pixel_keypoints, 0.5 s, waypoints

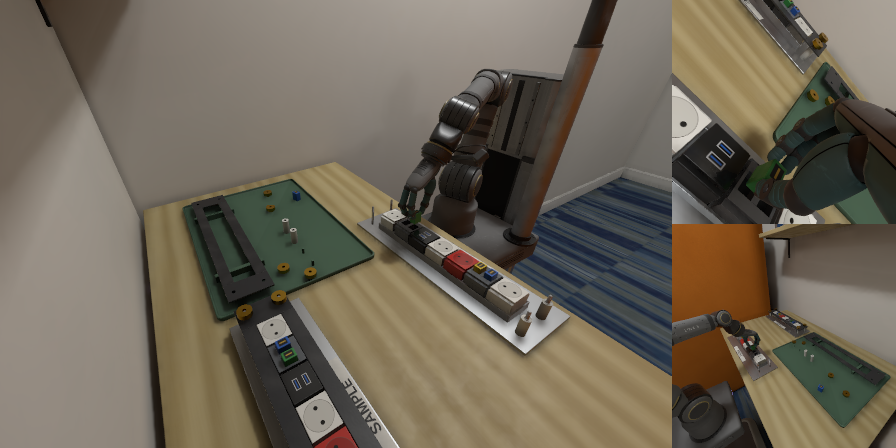R 179 -27 688, 4 84 54, -84 32 -43, 16, tips 13 25 104, 18 53 105, 4 54 106. Base. Camera 453, -3 -83 -55

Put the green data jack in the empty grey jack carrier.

R575413524580485509573490519t501512497i500494498m500497499 B500500500
